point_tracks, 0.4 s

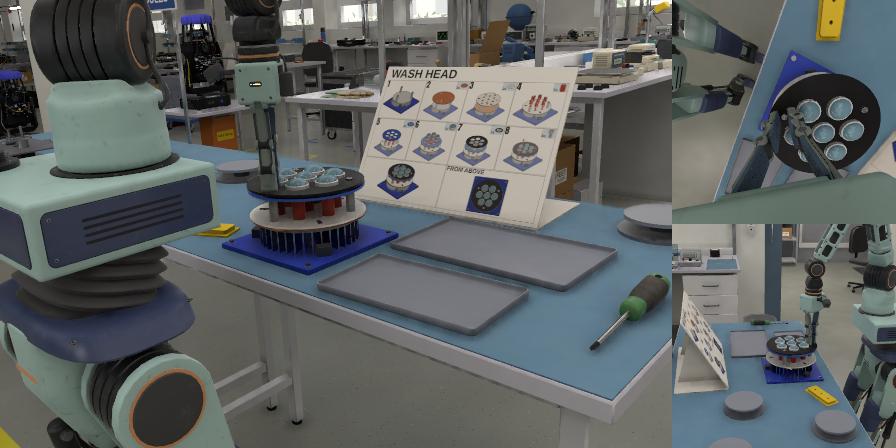R -106 -75 1056, 6 95 30, 7 -30 95, 15. Base. Camera 371, -6 -95 -30
0: (262.2, 101.2, 1.020)
1: (267.3, 178.8, 1.039)
2: (270.9, 173.7, 1.072)
base: (0.000, 0.000, 0.000)

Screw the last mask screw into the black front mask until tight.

0: (262.4, 102.5, 1.021)
1: (267.8, 179.4, 1.044)
2: (270.6, 175.5, 1.069)
